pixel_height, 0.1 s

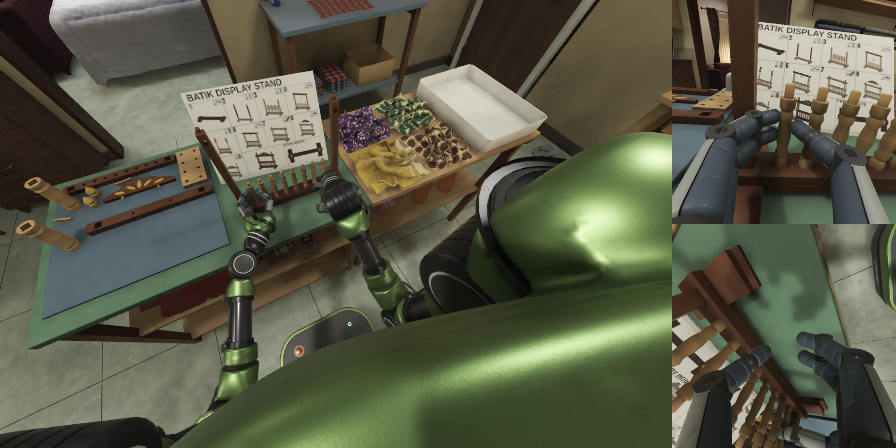R -45 606 427, -25 92 31, 4 32 -95, 28, tips 0 -23 145, 12 22 147, -12 22 147. L -264 579 426, -36 -1 93, 93 -2 36, 11, tips 0 15 145, 12 -12 146, -12 -13 146. Base. Head -26 61. Camera 673, 0 88 48, 100 0 0

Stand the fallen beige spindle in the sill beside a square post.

R321198067500500500501t500500500i500500500m500500500 L252194093500500500501t500501500i500499500m500498500 B500500500 E500500
